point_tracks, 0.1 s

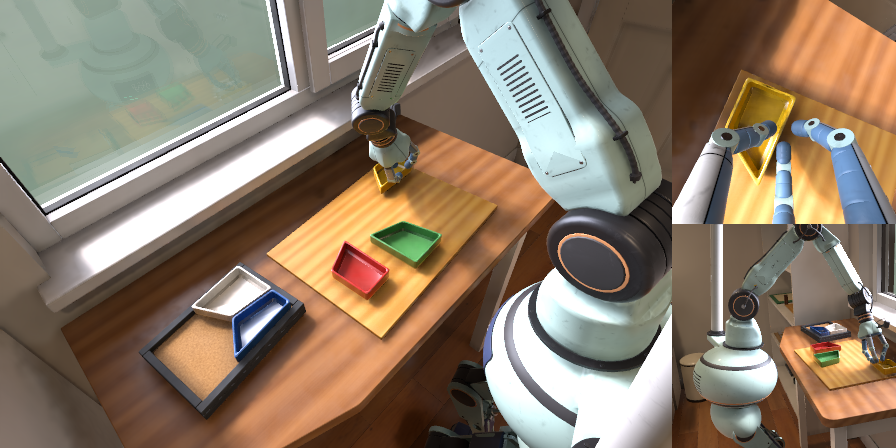R 156 -138 996, 36 32 88, 67 56 -48, 21, tips 0 -18 147, 16 9 147, -16 9 147. Base. Camera 1505, -8 -70 -71
0: (386.5, 142.2, 0.891)
1: (392.6, 162.4, 1.006)
2: (405.2, 170.6, 0.986)
3: (0.000, -0.018, 0.147)
4: (0.016, 0.009, 0.147)
5: (-0.016, 0.009, 0.147)
base: (0.000, 0.000, 0.000)

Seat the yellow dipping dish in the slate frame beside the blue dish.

0: (386.4, 147.1, 0.900)
1: (392.2, 166.6, 1.015)
2: (404.7, 174.7, 0.995)
5: (-0.017, 0.009, 0.148)
